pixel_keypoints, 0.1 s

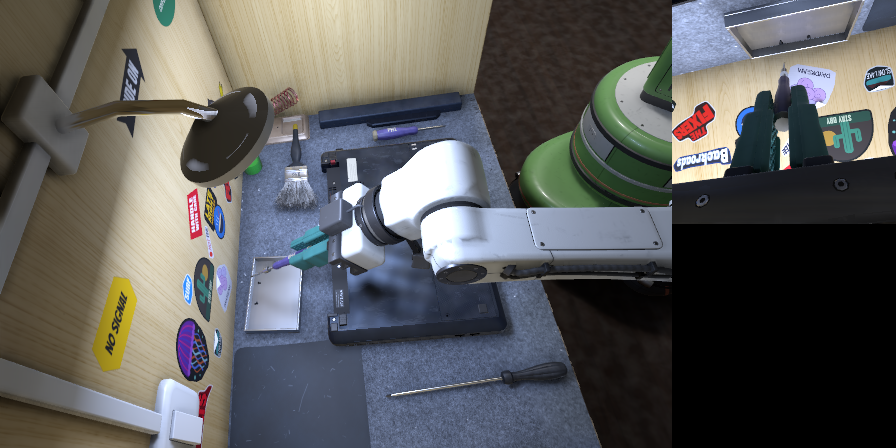R -44 40 582, -72 35 60, -3 85 -53, 14. Camera 1353, -11 -53 -84

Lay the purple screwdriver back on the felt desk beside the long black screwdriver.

R535496496468530494467557498
